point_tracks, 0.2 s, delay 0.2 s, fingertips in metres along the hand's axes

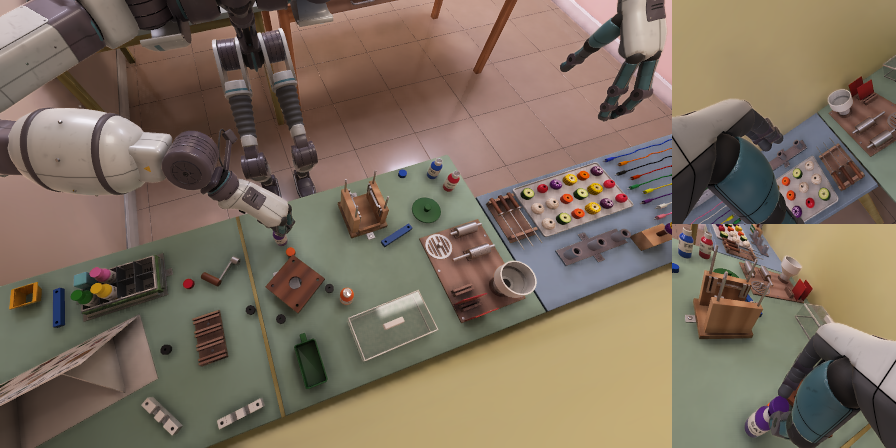R -144 6 730, 1 43 90, 91 38 -19, 9, tips 21 36 153, 24 77 155, 9 55 79. L 523 -283 622, 0 43 91, -27 -87 41, 119, tips 22 14 152, 30 -130 154, 6 -130 154. Base. Camera 767, 0 -42 -91
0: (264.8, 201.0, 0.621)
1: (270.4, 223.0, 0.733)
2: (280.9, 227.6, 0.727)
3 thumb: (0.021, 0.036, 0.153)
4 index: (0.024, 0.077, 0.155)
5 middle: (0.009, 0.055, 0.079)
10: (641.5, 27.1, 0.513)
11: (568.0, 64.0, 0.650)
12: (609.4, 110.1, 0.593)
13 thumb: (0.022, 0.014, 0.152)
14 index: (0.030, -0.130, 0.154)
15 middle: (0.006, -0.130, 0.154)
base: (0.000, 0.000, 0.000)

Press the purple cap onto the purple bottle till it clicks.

0: (264.8, 201.4, 0.625)
1: (271.3, 223.9, 0.735)
2: (278.5, 227.1, 0.732)
3 thumb: (0.022, 0.043, 0.151)
4 index: (0.024, 0.070, 0.153)
10: (641.8, 27.7, 0.513)
11: (568.3, 64.3, 0.650)
12: (609.6, 110.5, 0.594)
